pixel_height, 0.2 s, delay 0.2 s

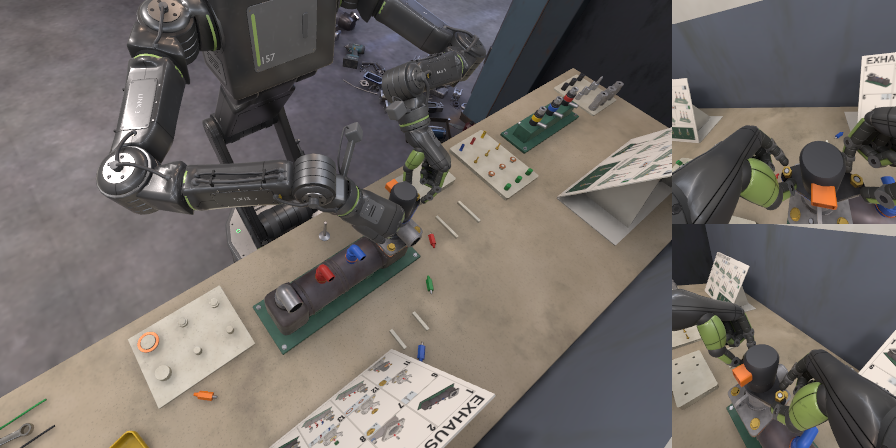R 130 606 394, 18 90 40, 90 1 -43, 10, tips 15 30 124, 15 65 126, 6 44 72, -9 40 63, -22 38 57. L 208 607 457, -18 90 -40, -91 0 42, 10, tips 15 -30 124, 15 -65 125, 7 -43 71, -9 -40 63, -22 -39 57. Base. Camera 821, 5 85 53, 100 -6 0

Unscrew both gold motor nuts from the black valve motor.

R380216213500568501501t500499500i500500500m500500501r499500503l501500502 L416194213502569500501t500500500i501501500m499500502r499500502l500500502 B500500500
